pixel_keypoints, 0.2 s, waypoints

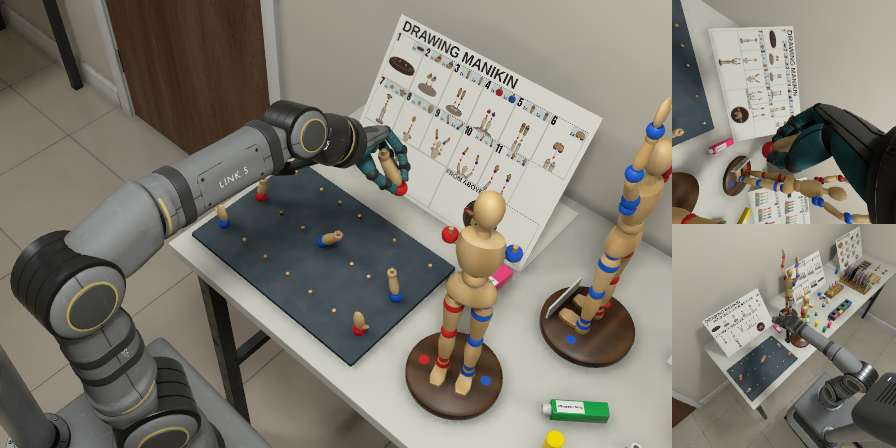R 84 -64 1079, 52 67 53, 42 -74 52, 10, tips 13 24 104, 20 47 105, 5 47 106. Base. Camera 1885, -1 -65 -76

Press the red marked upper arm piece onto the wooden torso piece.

R534338438574445447579429443t500505499i500498499m500496498 B500500500
